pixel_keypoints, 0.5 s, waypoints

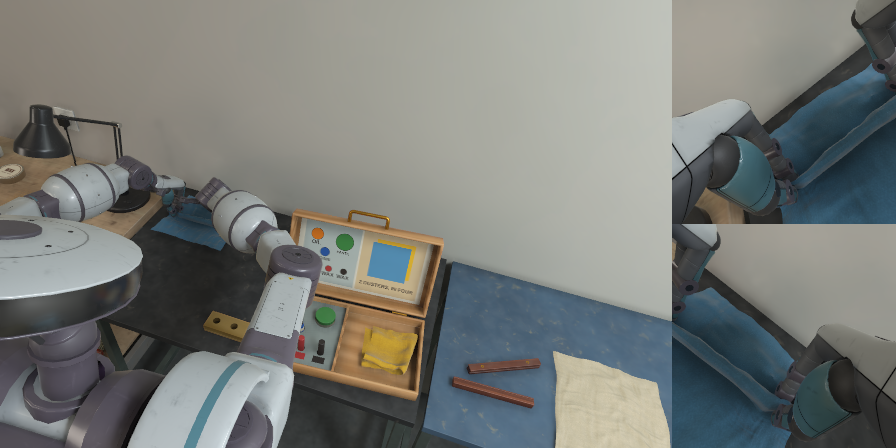R -366 4 1560, -8 74 67, 17 -65 74, 0, tips 21 46 154, 30 62 155, 6 60 154. L -552 -50 1597, -8 74 67, -44 58 -69, 0, tips 22 -45 154, 32 -61 154, 6 -60 154. Base. Camera 1096, 8 -74 -67

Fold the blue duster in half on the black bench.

R388448487389493488391488488t503531487i498479490m501492495 L334426487337470488341465488t503466486i497520492m501508496 B500500500
